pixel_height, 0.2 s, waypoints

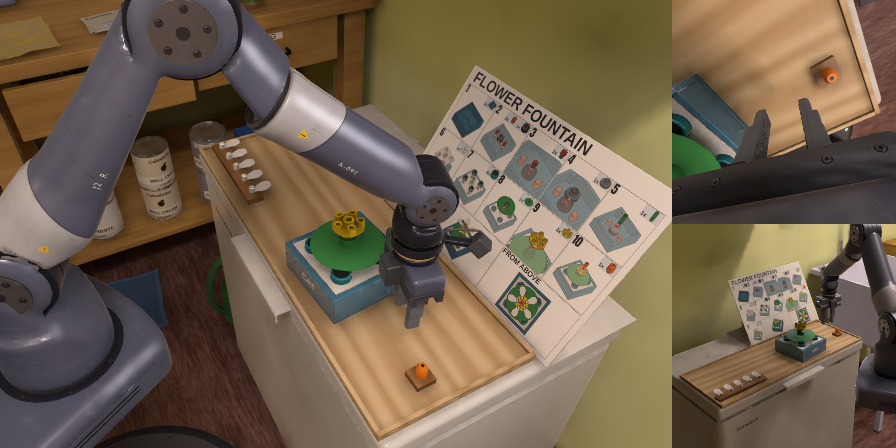R 107 647 535, -1 100 0, 26 1 -97, 34. Base. Camera 746, 0 67 75, 100 0 0

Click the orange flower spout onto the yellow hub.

R417338077499500500500 B500500500
